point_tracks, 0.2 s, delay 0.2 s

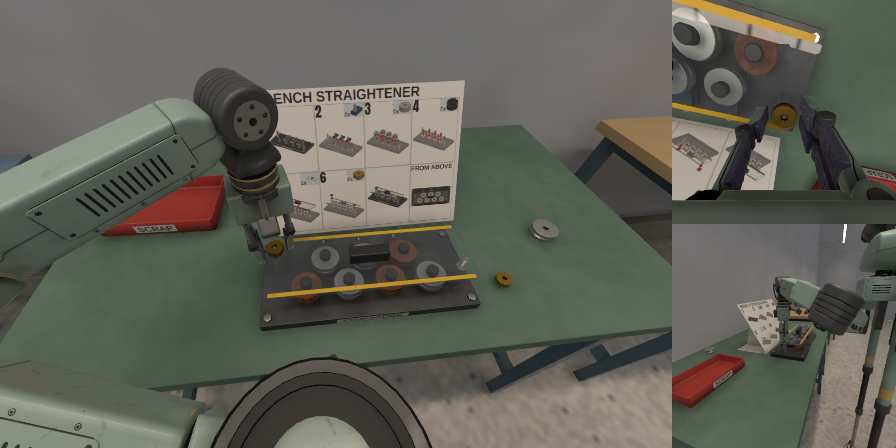R -108 38 486, 0 66 75, -94 26 -23, 39. Base. Head -7 49. Camera 495, 0 -66 -75
0: (259.2, 193.8, 0.396)
1: (289.6, 239.9, 0.493)
2: (256.5, 249.1, 0.479)
base: (0.000, 0.000, 0.000)
head: (-0.120, 0.849)

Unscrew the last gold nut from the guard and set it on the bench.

0: (259.7, 193.5, 0.396)
1: (283.2, 247.5, 0.481)
2: (264.4, 241.0, 0.491)
